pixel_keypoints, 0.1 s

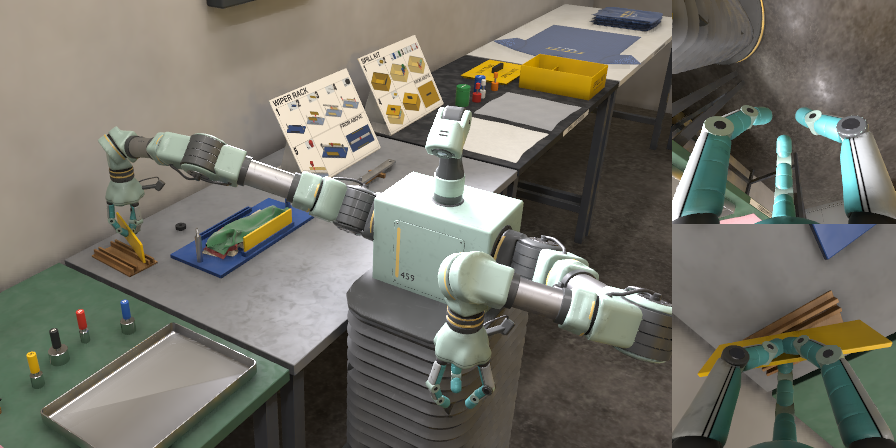R -536 16 1920, 0 88 47, -16 47 -87, 1, tips 0 -7 146, 6 1 145, -9 7 147. L 207 291 1253, 0 88 47, 83 26 -49, 31, tips 0 23 147, 20 -12 147, -21 -12 146. Base. Camera 1822, 0 -88 -48

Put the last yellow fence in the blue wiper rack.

R289441497300497502289509493t500521486i473487478m527481477 L625669500634763499605744501i500500500m500499500 B500500500
